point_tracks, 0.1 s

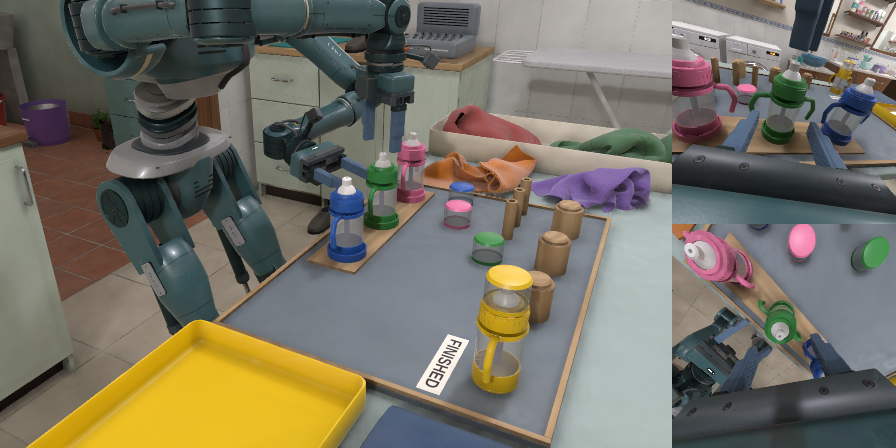R 81 -150 1020, -1 90 43, 51 38 -77, 72. L 36 -85 1107, 76 42 -50, -64 34 -69, 67. Base. Camera 1291, 0 -90 -43
0: (383.6, 69.2, 0.968)
1: (366.2, 131.5, 1.056)
2: (396.1, 145.1, 0.985)
10: (307.7, 155.9, 1.167)
11: (339.1, 185.2, 1.078)
12: (367.1, 172.3, 1.137)
base: (0.000, 0.000, 0.000)

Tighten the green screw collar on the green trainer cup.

0: (385.1, 71.5, 0.977)
1: (367.8, 133.3, 1.064)
2: (398.3, 146.6, 0.993)
10: (307.7, 156.0, 1.167)
11: (339.0, 185.3, 1.077)
12: (367.1, 172.4, 1.137)
